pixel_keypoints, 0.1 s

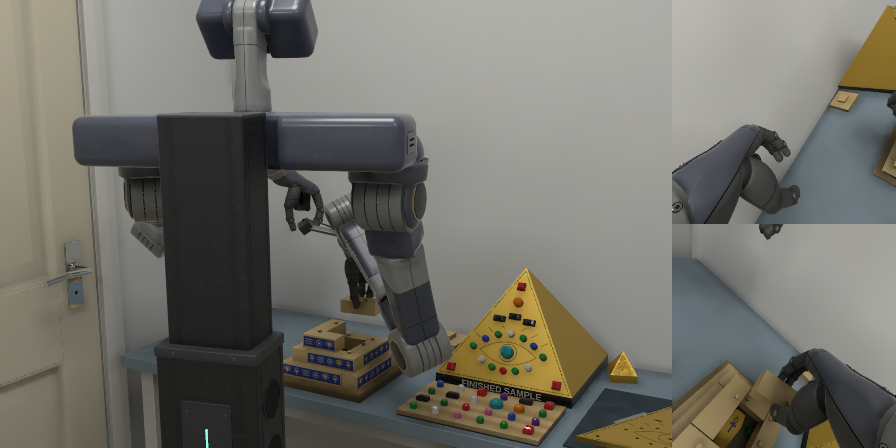R 52 160 1714, 1 98 19, 40 -18 90, 29, tips 15 26 124, 23 70 125, 7 70 125, -10 43 56, -22 42 51. L -75 0 1897, 1 98 18, -85 11 -52, 42, tips 15 -18 124, 24 -75 125, 7 -75 125, -10 -40 66, -21 -39 59. Base. Camera 1423, -2 -98 -18

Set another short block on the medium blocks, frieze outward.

R522537494519622498528616489t503530490i498485496m499485495r500499500l501500500 L466423500t500500500i500500500m500500500r500500500l500499499
